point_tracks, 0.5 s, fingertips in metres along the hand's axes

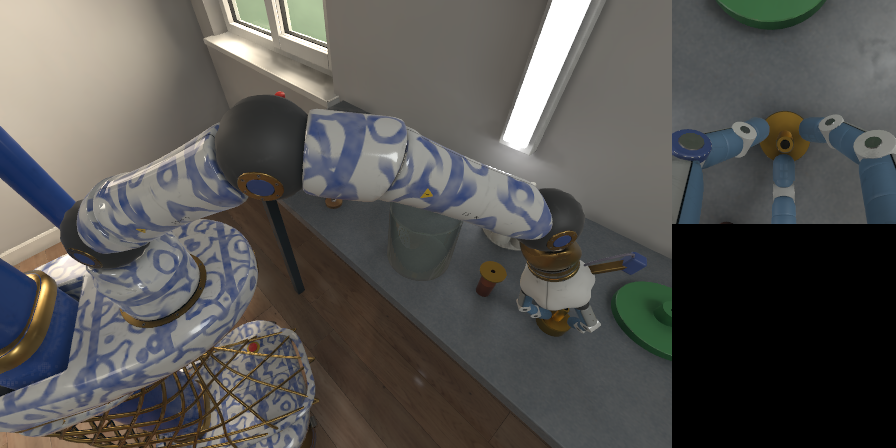R 376 145 529, 51 60 62, -51 79 -34, 28, tips 0 -22 147, 19 11 147, -19 11 147. Base. Camera 572, -9 -66 -75
0: (553.6, 273.8, 0.455)
1: (563.6, 297.1, 0.537)
2: (556.0, 322.3, 0.520)
3 thumb: (0.000, -0.022, 0.147)
4 index: (0.019, 0.011, 0.147)
5 middle: (-0.019, 0.011, 0.147)
base: (0.000, 0.000, 0.000)

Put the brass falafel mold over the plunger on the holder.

0: (553.5, 274.2, 0.455)
1: (562.6, 300.9, 0.535)
2: (557.1, 319.0, 0.523)
3 thumb: (0.000, -0.015, 0.147)
4 index: (0.012, 0.007, 0.147)
5 middle: (-0.013, 0.008, 0.147)
